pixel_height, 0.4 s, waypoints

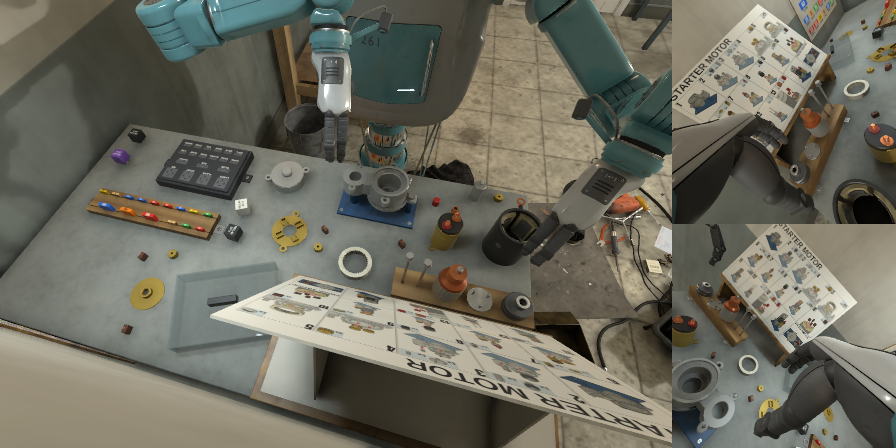R -9 428 447, -1 100 0, -8 0 -100, 81, tips 15 -1 124, 21 94 126, 4 95 125. L 320 473 262, -1 100 0, 67 1 74, 79, tips 15 2 124, 24 -91 125, 6 -95 125. Base. Camera 668, -3 85 52, 100 4 0

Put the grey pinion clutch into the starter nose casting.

R341156221500448499464t500520500i500482500m500481500 L540282146499507500464t500480500i500516500m500519500
